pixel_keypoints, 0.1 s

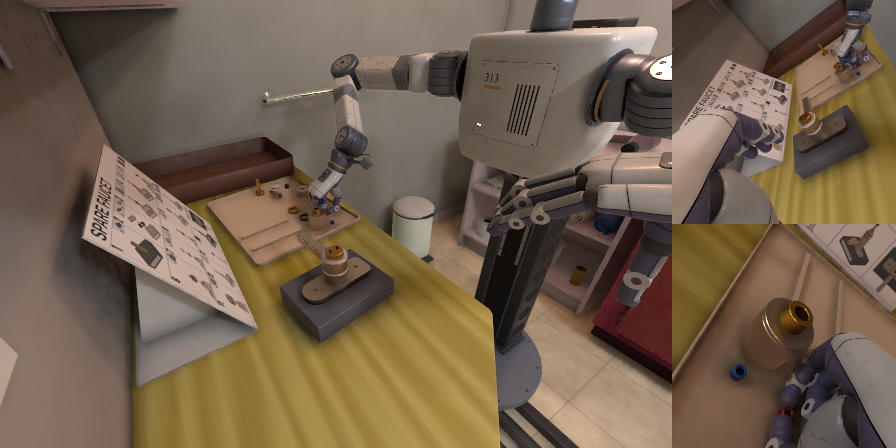R -30 -22 901, 6 84 54, -86 32 -40, 0, tips 18 35 106, 19 56 108, 7 43 69, -10 40 61, -21 39 56. L 221 27 298, -17 69 70, 69 59 -42, 96, tips 15 12 123, 21 -106 124, 4 -106 125, -13 -107 122, -28 -104 102. Base. Camera 1314, -6 -84 -54

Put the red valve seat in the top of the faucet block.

R486431500491485498487488502t501508497i501493497m500500498r500500498l500500498
